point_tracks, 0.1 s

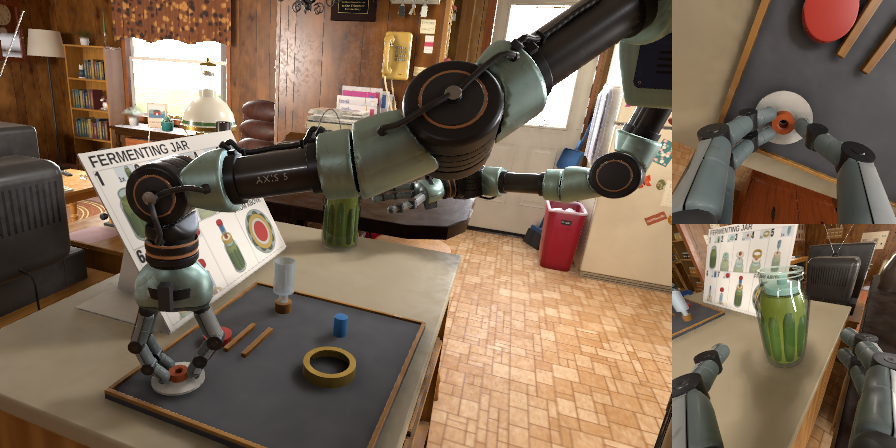R 121 -55 1134, -96 24 -14, -21 -31 93, 115, tips 0 -67 146, 12 65 147, -12 65 147. L -202 183 590, -6 95 31, 100 4 8, 18, tips 0 19 145, 12 -16 146, -12 -16 146. Base. Camera 399, 6 -95 -31
0: (429.3, 189.5, 1.151)
1: (393.1, 208.3, 1.071)
2: (375.9, 193.6, 1.196)
3: (0.000, -0.067, 0.146)
4: (0.012, 0.065, 0.147)
5: (-0.012, 0.065, 0.147)
10: (173.1, 280.0, 0.553)
11: (192.6, 365.3, 0.592)
12: (162.4, 364.9, 0.589)
13: (0.000, 0.019, 0.145)
14: (0.012, -0.016, 0.146)
15: (-0.012, -0.016, 0.146)
base: (0.000, 0.000, 0.000)

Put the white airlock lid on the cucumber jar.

0: (429.3, 189.5, 1.151)
1: (393.1, 208.2, 1.072)
2: (376.0, 193.6, 1.196)
5: (-0.012, 0.066, 0.147)
10: (173.2, 269.2, 0.552)
11: (186.0, 355.3, 0.590)
12: (169.3, 355.1, 0.588)
13: (0.000, 0.008, 0.141)
14: (0.012, -0.012, 0.144)
15: (-0.012, -0.010, 0.144)
